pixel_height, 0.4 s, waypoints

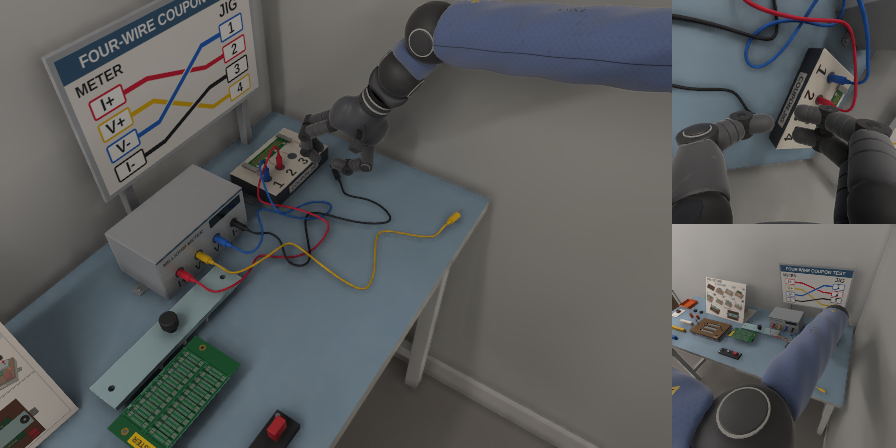R -20 693 820, -49 85 17, -85 -51 14, 22, tips 0 -23 158, 15 21 160, -15 21 160. Base. Camera 759, 0 73 68, 100 0 0

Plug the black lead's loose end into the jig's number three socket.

R330163057508457465504t500498500i500502500m500502500
